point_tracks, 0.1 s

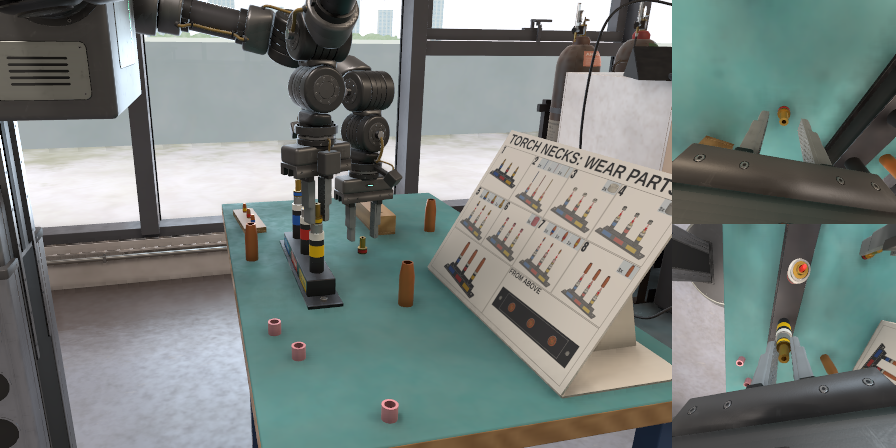R -33 -16 934, -1 95 31, 79 -19 59, 19. L 55 19 1139, -1 95 31, -91 12 -40, 42. Base. Camera 414, 1 -95 -31
0: (315.5, 143.0, 0.897)
1: (306.4, 215.8, 0.923)
2: (324.9, 211.7, 0.945)
10: (363.1, 175.2, 1.101)
11: (348.1, 234.1, 1.126)
12: (374.8, 230.3, 1.151)
base: (0.000, 0.000, 0.000)

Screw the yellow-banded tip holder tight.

0: (315.9, 143.1, 0.897)
1: (306.5, 214.2, 0.931)
2: (325.5, 213.4, 0.936)
10: (362.8, 184.1, 1.107)
11: (348.1, 242.5, 1.132)
12: (374.6, 238.5, 1.156)
